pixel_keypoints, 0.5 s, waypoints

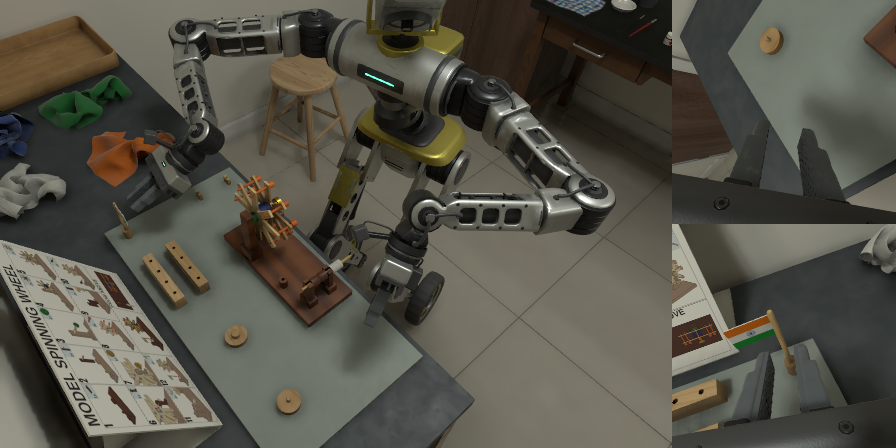R -433 -49 1111, -75 65 9, -51 -67 54, 20. L 65 162 909, -39 89 25, 17 -20 96, 28. Base. Camera 938, 2 -64 -77

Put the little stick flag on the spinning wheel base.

R326430503 L564547500537627500534642500 B500500500
